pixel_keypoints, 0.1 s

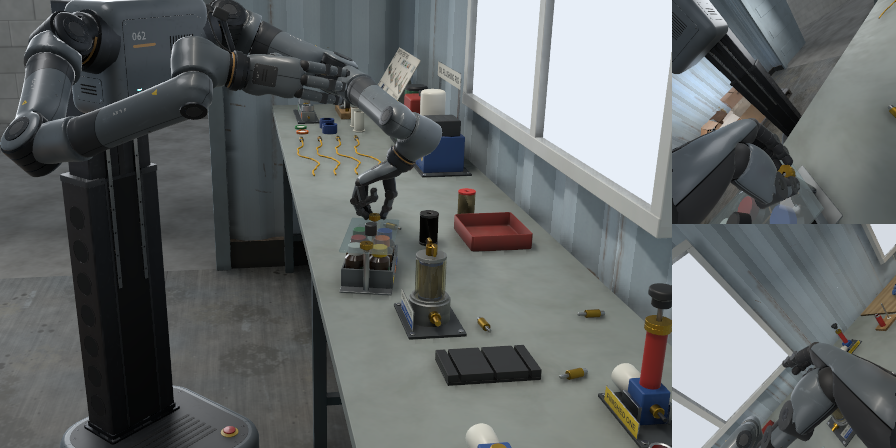R -38 -264 1428, 55 -6 84, 82 25 -52, 96, tips 17 -13 122, 29 106 123, 6 107 125, -18 107 121. L 88 -26 1836, 0 94 33, 94 12 -32, 17, tips 20 -29 123, 25 -62 125, 6 -64 124, -14 -42 57. Base. Camera 692, 0 -94 -33

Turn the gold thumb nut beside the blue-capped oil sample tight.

R435267499452269499504284499 L538404498543482499530479498t500501500i500499500m500500499r500500500 B500500500
